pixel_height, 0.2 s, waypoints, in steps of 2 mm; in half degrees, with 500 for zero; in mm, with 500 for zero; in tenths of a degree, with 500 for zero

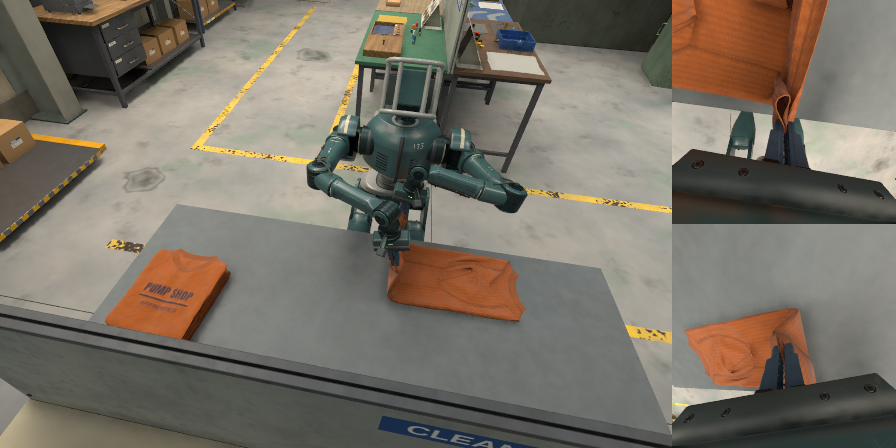R 219 914 767, 25 97 -5, -95 25 18, 5. L 269 911 995, -14 99 4, -97 -14 20, 4. Base. Camera 1906, 2 70 72, 100 -3 0

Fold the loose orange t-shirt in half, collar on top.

R400258504500500497495 L406210506501500502496
